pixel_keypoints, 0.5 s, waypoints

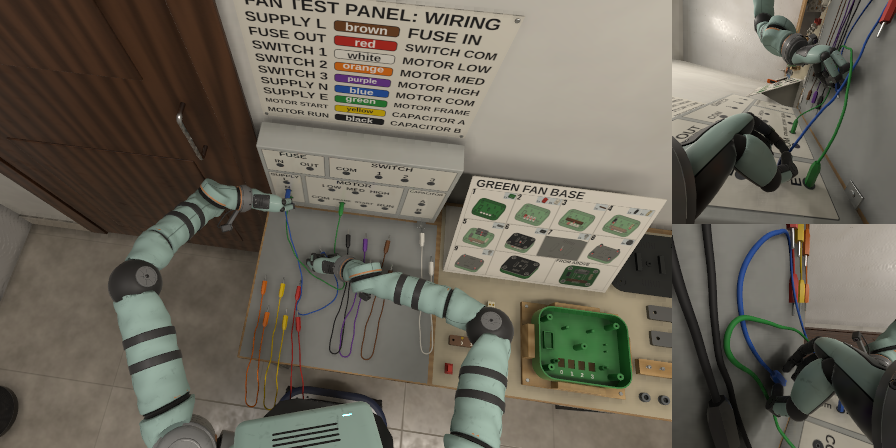R -33 84 1190, -4 -33 94, -100 7 -2, 10, tips 14 23 91, 15 56 92, 6 37 61. L -126 -53 1147, 42 -9 90, -90 -11 41, 0, tips 15 -33 90, 16 -43 91, 6 -38 53. Base. Camera 1146, 0 -36 -93

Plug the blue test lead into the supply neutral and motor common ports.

R489573499494544499480546499t500499499i500500500m500500502 L426467505449464505455465505t503480487i505519485m500500500 B500501500
